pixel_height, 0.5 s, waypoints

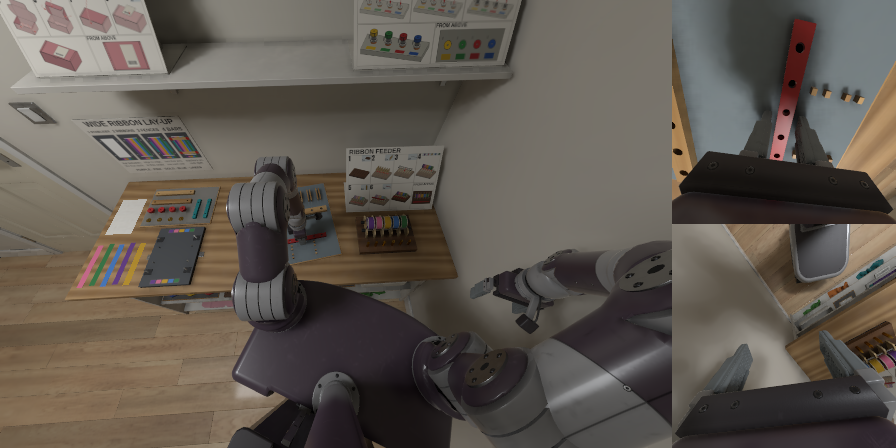R 418 606 130, 0 100 0, -93 0 36, 94. L -152 894 459, -1 100 0, 22 0 -98, 34. Base. Head 21 59. Camera 914, 0 86 51, 100 0 0

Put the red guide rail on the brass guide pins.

R494299308 L301237022500500500466 B500500500
